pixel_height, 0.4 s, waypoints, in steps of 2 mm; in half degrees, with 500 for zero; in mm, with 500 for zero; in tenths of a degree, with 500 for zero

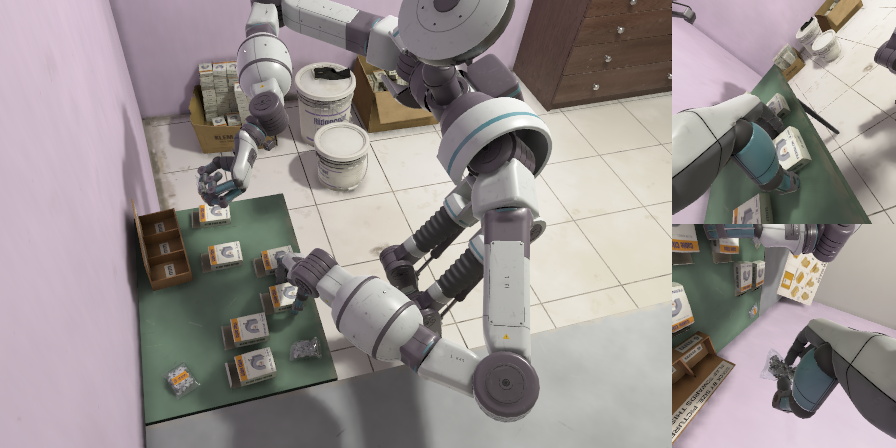R -293 968 970, -90 32 -29, 33 8 -94, 13, tips 25 35 133, 26 82 135, 8 54 91. L -78 1210 847, -24 97 -7, 28 0 -96, 78, tips 21 -9 153, 29 -107 155, 5 -107 154. Base. Camera 2036, 2 74 67, 100 -3 0

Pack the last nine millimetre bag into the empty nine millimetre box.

R199190533500500500499t500500500i500500499m500500500 L290292413500500500471t500490500i501510500m501510500 B500500500
